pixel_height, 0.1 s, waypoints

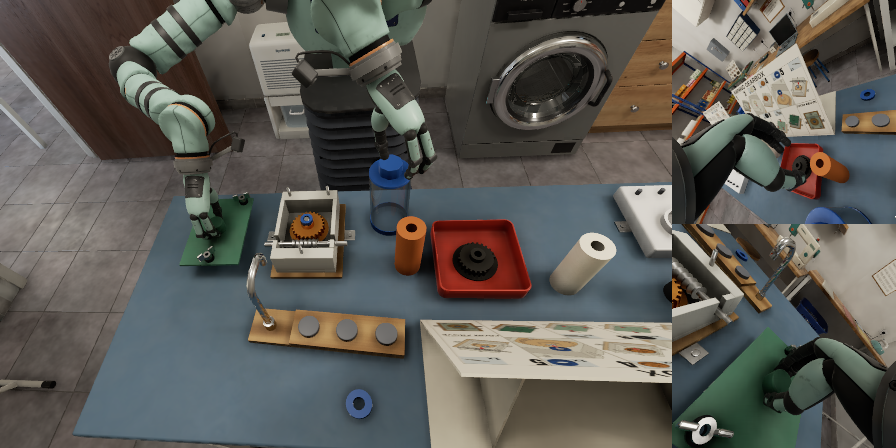R -295 539 416, 0 100 -1, -8 -1 -100, 25, tips 12 17 104, 19 55 106, 4 55 105. L 50 348 362, 0 100 0, -67 0 74, 37, tips 12 -15 105, 18 -64 105, 3 -64 105. Base. Camera 601, -8 80 60, 99 10 0

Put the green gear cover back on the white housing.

R204207118501499499485t503516496i499488496m500495498 L397160253500500500499t500499500m500499500 B500500500
